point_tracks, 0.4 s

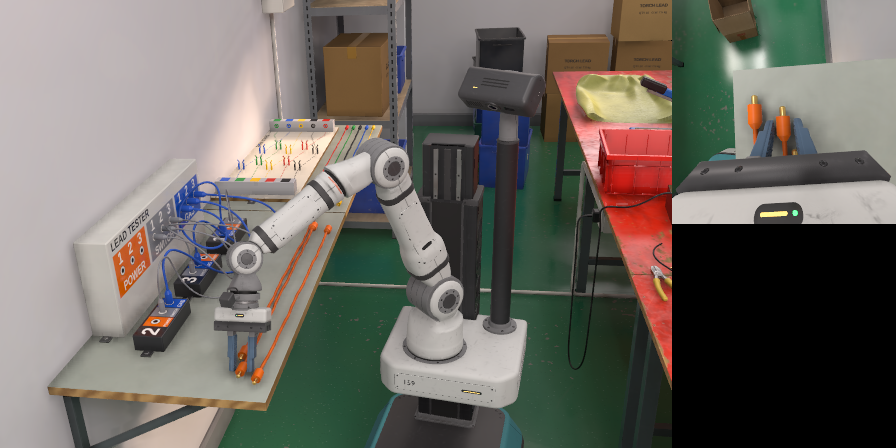R -196 295 1536, -2 100 -1, -99 -2 17, 27. Base. Camera 897, -5 -91 -41
0: (242.2, 306.8, 1.537)
1: (251.8, 365.1, 1.532)
2: (229.8, 363.9, 1.540)
base: (0.000, 0.000, 0.000)

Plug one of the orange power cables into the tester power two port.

0: (242.8, 308.1, 1.539)
1: (246.1, 365.9, 1.535)
2: (236.7, 365.4, 1.539)
